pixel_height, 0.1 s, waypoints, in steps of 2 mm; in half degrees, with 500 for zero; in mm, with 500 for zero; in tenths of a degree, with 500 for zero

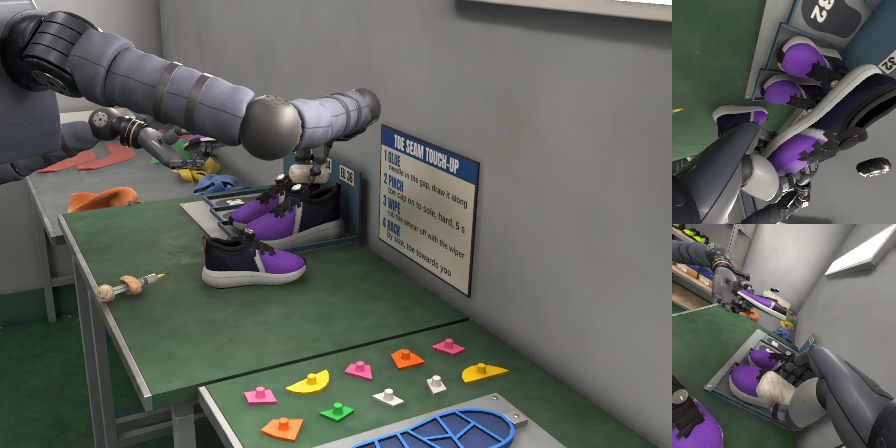R -56 431 1513, -25 95 20, -39 -29 87, 32, tips 15 22 124, 21 69 125, 4 69 125, -13 69 122, -27 65 109. L -277 392 1604, 92 -36 -14, -35 -93 14, 17, tips 15 -30 123, 21 -65 124, 4 -61 125, -12 -55 119, -28 -88 109. Base. Camera 1504, 0 34 94, 100 0 0

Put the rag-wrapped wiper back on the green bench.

R328200504490512489485t501528491i499484496m500491498r500496499l500500500 L205138556501500500485t499474490i499519493m501509496r500502499l500500500 B500500500
